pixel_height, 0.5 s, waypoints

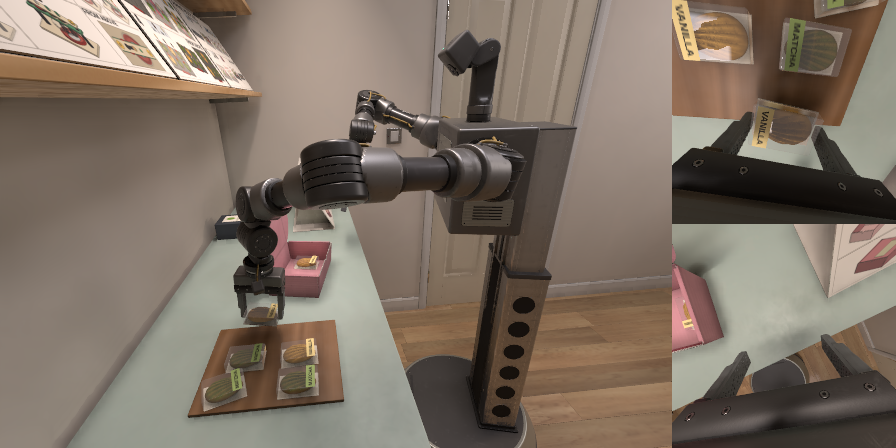R 22 390 1182, -25 97 5, 17 0 98, 99. L -206 483 636, -8 100 3, -100 -9 3, 81. Base. Camera 552, -2 37 93, 100 5 0

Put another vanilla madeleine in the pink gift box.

R345203161500500500500 L292259115497508493494 B500500500
